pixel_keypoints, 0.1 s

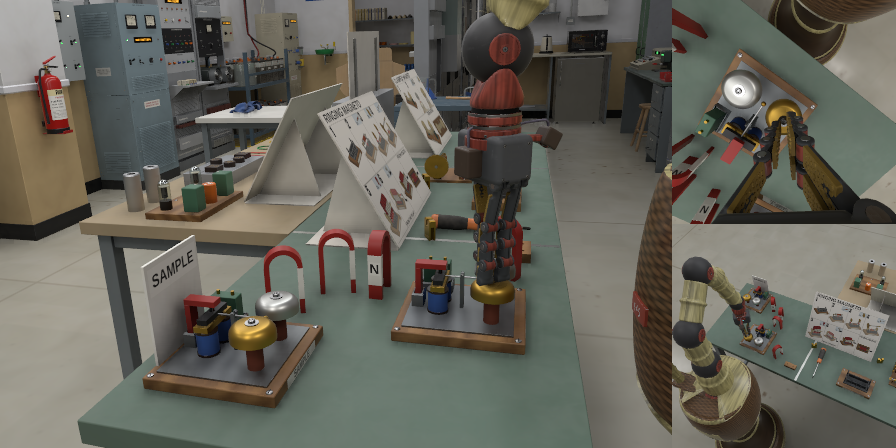R 202 57 774, 4 95 31, 35 28 -90, 8. Base. Camera 400, -5 -95 -31

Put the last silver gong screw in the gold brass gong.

R652431505649556503650567507 B500500500
